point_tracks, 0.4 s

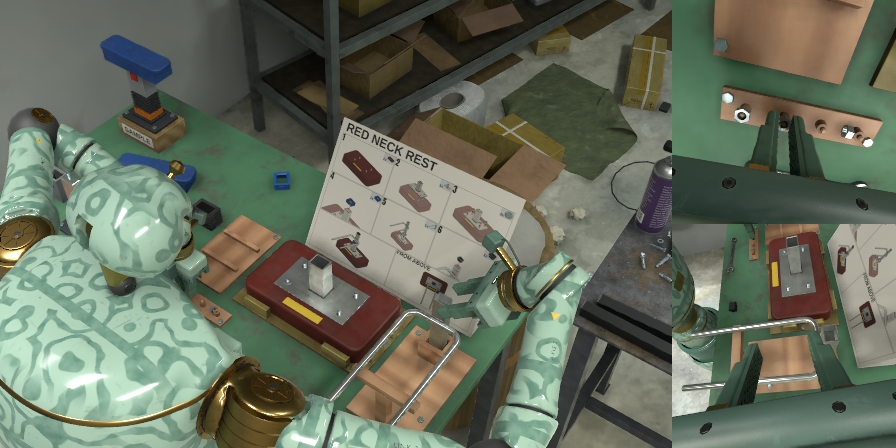R 193 126 1317, -61 19 77, 54 -61 58, 47. L -307 134 1653, 2 70 72, 79 42 -44, 12. Base. Camera 1298, -2 -70 -72
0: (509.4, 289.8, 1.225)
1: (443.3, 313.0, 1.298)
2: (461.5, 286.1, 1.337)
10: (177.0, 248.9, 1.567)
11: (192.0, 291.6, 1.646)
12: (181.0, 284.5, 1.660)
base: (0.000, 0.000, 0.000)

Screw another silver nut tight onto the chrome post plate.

0: (509.6, 289.8, 1.225)
1: (443.4, 313.0, 1.298)
2: (461.7, 286.1, 1.337)
10: (174.9, 240.2, 1.550)
11: (188.7, 281.8, 1.633)
12: (180.7, 278.4, 1.640)
